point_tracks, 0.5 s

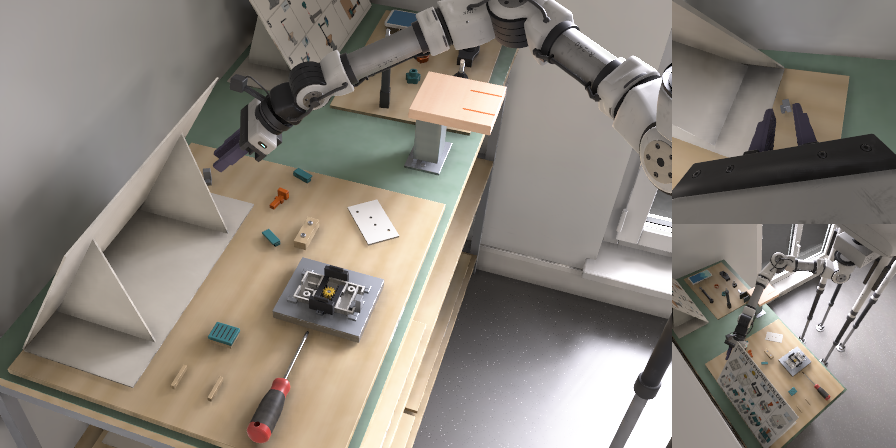R -209 -120 1450, -74 52 43, -7 -69 72, 25. Base. Camera 1841, 0 -72 -70
0: (266.6, 119.8, 1.398)
1: (220.2, 165.5, 1.434)
2: (221.0, 149.8, 1.466)
base: (0.000, 0.000, 0.000)

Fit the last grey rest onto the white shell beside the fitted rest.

0: (251.9, 130.6, 1.419)
1: (206.6, 175.9, 1.453)
2: (207.3, 160.3, 1.485)
